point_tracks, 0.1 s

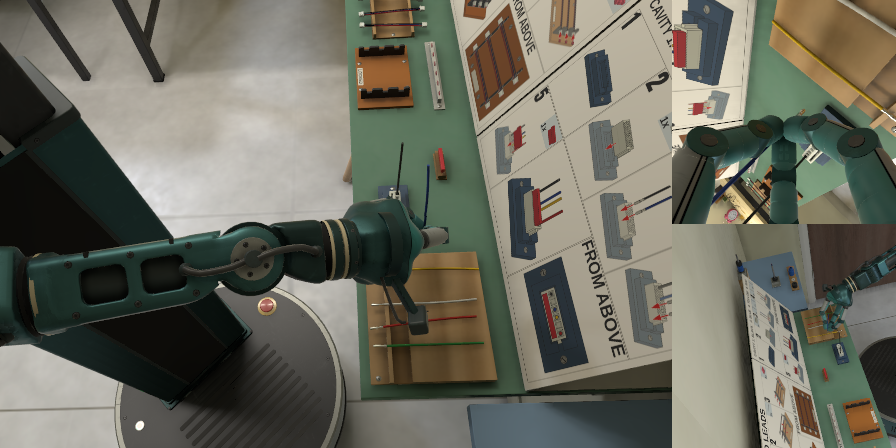R 104 12 609, 55 -7 83, -83 5 55, 1, tips 0 -9 153, 7 4 152, -8 5 153. Base. Camera 1409, -5 -47 -88
0: (371.8, 243.0, 0.509)
1: (426.8, 232.3, 0.603)
2: (411.1, 232.9, 0.615)
3: (0.000, -0.009, 0.153)
4: (0.007, 0.004, 0.152)
5: (-0.008, 0.005, 0.153)
base: (0.000, 0.000, 0.000)

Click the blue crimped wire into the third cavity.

0: (369.1, 239.5, 0.518)
1: (416.9, 217.5, 0.615)
2: (402.2, 219.3, 0.626)
3: (0.000, -0.006, 0.152)
4: (0.005, 0.002, 0.151)
5: (-0.006, 0.003, 0.151)
